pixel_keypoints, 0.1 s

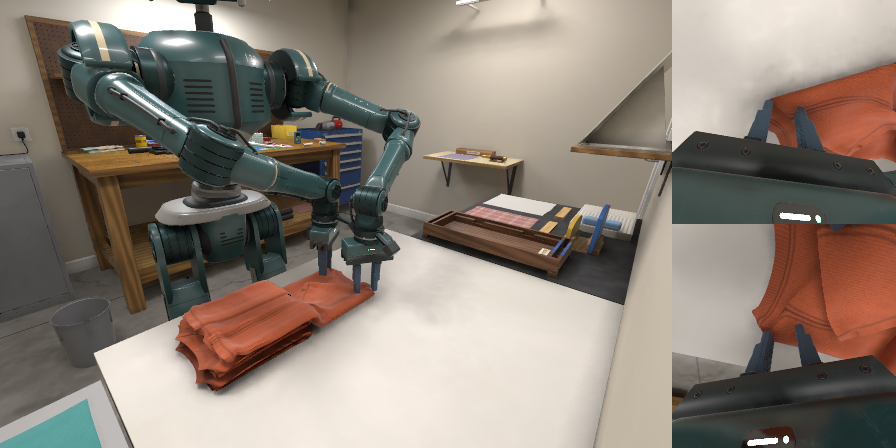R -28 113 841, -1 94 35, -26 33 -91, 31. L 70 147 757, -1 93 36, -96 8 -25, 32. Base. Camera 430, 1 -94 -35

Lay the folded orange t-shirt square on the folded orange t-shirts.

R488503503491560502486573503 L531525505518596504538592503 B500500500
